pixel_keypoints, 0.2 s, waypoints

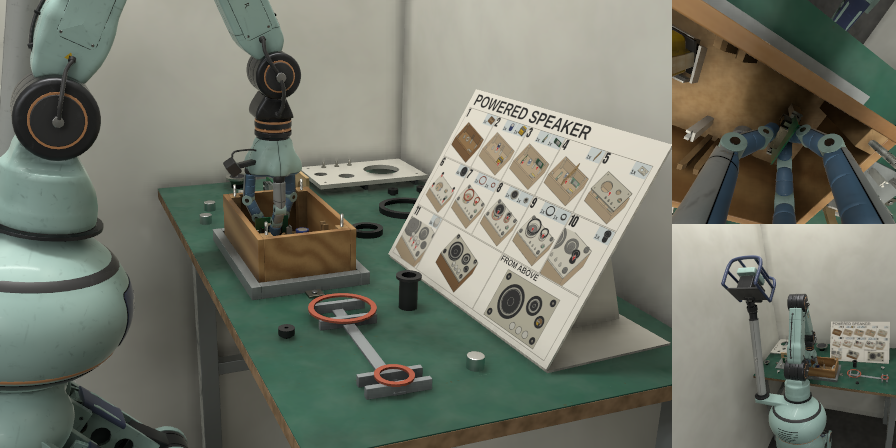R -106 -1 1374, -3 94 34, -33 -33 89, 5, tips 0 -14 149, 7 5 146, -7 5 146. Base. Camera 481, 0 -95 -32

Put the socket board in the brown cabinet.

R436399501438506503435500500t500513494i497491496m503491496 B500500500
